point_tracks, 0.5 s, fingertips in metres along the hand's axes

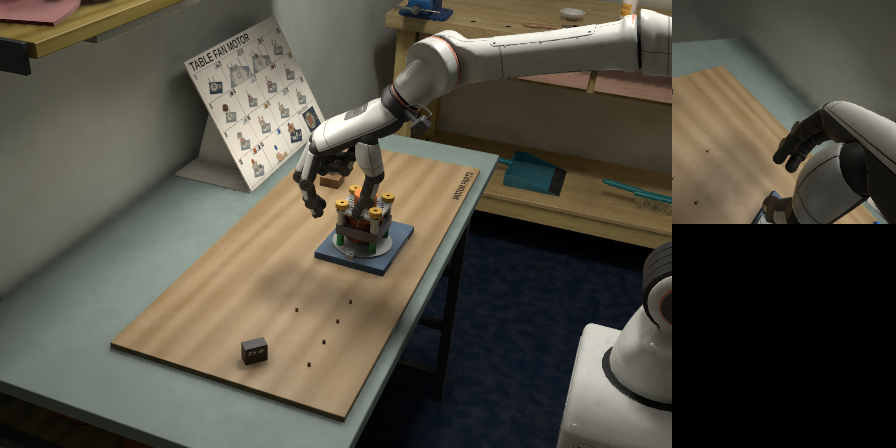R 4 -30 1269, -7 85 52, -98 -14 10, 45, tips 21 34 176, 33 100 178, 9 99 178, -14 57 93, -30 55 85. Base. Camera 766, 4 -86 -50
0: (342.8, 140.0, 1.206)
1: (356.7, 207.8, 1.265)
2: (318.6, 202.4, 1.272)
3 thumb: (0.021, 0.034, 0.176)
4 index: (0.033, 0.100, 0.178)
5 middle: (0.009, 0.099, 0.178)
6 ring: (-0.014, 0.057, 0.093)
7 little: (-0.030, 0.055, 0.085)
base: (0.000, 0.000, 0.000)

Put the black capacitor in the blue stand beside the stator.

0: (304.0, 181.1, 1.125)
1: (321.0, 249.2, 1.190)
2: (279.7, 249.5, 1.181)
3 thumb: (0.021, 0.033, 0.176)
5 middle: (0.009, 0.099, 0.177)
6 ring: (-0.014, 0.057, 0.094)
7 little: (-0.030, 0.055, 0.084)
